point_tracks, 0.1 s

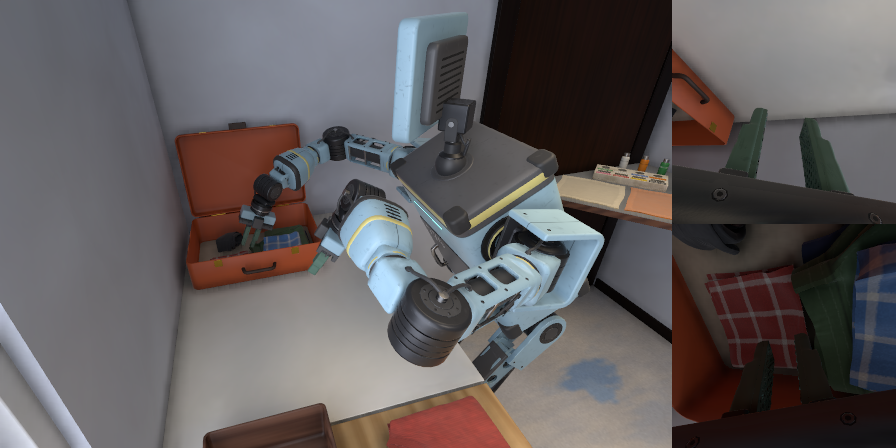R -296 62 1285, -38 86 35, 89 24 39, 20. L -46 93 887, -49 69 54, -23 49 -84, 30. Base. Camera 773, -3 -86 -50
0: (258.5, 210.5, 1.243)
1: (241.8, 239.9, 1.278)
2: (253.2, 242.5, 1.293)
10: (340.8, 228.0, 0.822)
11: (312.3, 269.3, 0.866)
12: (318.2, 257.0, 0.908)
base: (0.000, 0.000, 0.000)

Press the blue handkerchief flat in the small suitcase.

0: (254.6, 202.5, 1.233)
1: (240.2, 233.6, 1.268)
2: (251.9, 235.6, 1.283)
10: (340.7, 228.1, 0.822)
11: (312.3, 269.4, 0.866)
12: (318.2, 257.1, 0.908)
